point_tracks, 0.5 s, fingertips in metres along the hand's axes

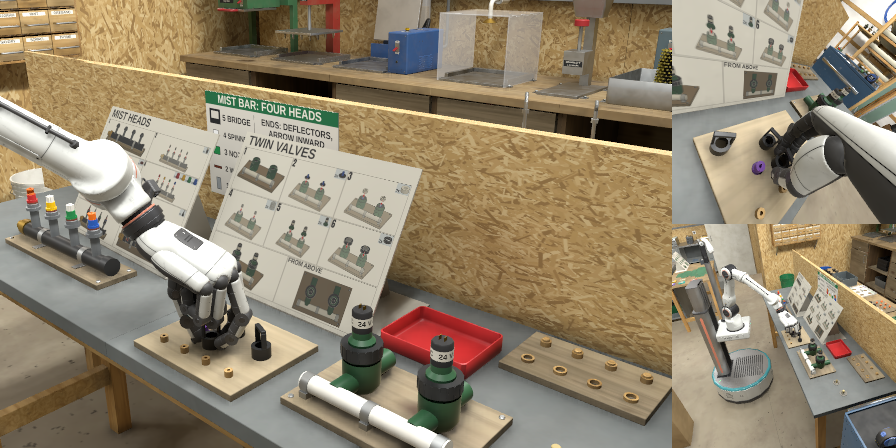R -199 171 1108, 0 94 35, 98 7 -18, 20, tips 22 47 176, 34 88 178, 9 89 178, -14 58 84, -30 57 76. Base. Camera 581, 0 -94 -35
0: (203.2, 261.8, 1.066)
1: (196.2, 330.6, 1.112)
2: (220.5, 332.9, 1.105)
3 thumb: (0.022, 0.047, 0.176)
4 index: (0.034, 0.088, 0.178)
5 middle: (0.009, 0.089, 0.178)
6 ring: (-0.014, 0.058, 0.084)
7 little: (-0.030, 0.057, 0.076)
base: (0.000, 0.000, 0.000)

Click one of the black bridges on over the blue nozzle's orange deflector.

0: (198.7, 229.5, 1.052)
1: (196.3, 300.9, 1.097)
2: (211.7, 302.3, 1.092)
3 thumb: (0.024, 0.076, 0.166)
4 index: (0.031, 0.073, 0.173)
5 middle: (0.008, 0.075, 0.172)
6 ring: (-0.014, 0.060, 0.079)
7 little: (-0.030, 0.059, 0.073)
